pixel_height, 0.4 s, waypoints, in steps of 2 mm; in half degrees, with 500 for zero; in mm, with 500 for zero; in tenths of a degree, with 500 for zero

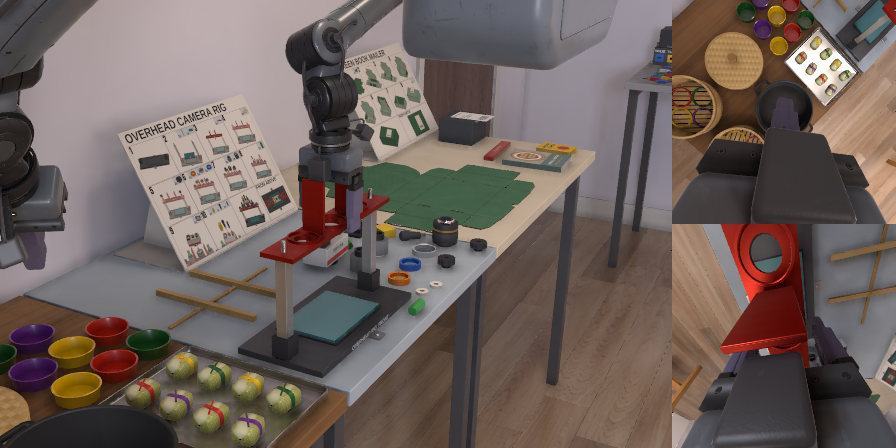R -8 504 1353, 0 100 0, -87 0 50, 76. L -325 362 863, -6 83 56, 99 0 11, 0. Base. Camera 1480, 0 35 93, 100 0 0

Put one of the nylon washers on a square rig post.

R332200504499496501472 L033252559500500500501
